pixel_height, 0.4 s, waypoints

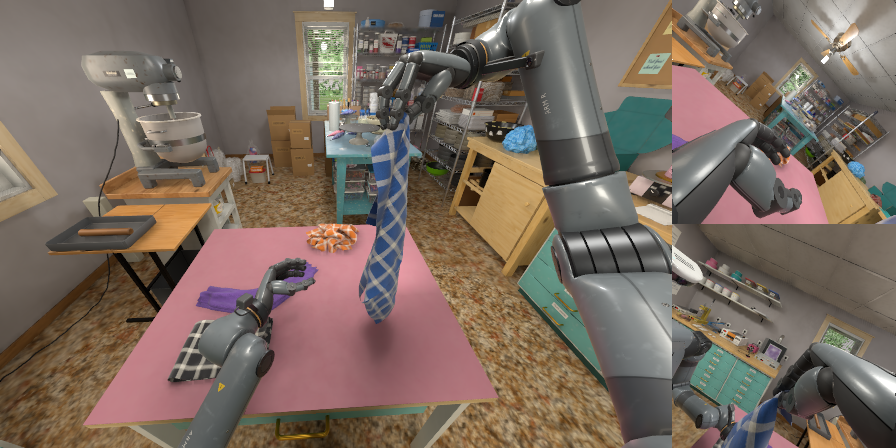R 93 67 381, -51 81 -29, -82 -56 -11, 0, tips 14 42 123, 24 50 125, 6 55 126, -13 47 121. L -80 430 402, 89 13 45, 45 -2 -89, 45, tips 17 -16 123, 26 -77 125, 6 -77 125, -15 -77 121. Base. Head 0 34. Camera 727, 0 57 82, 100 0 0

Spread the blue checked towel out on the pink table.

R395120659500517500500t508534481i498478489m500487493r500501500 L312273291500506499498t500499500i500501500m500501500r500500500 B499500500 E500501
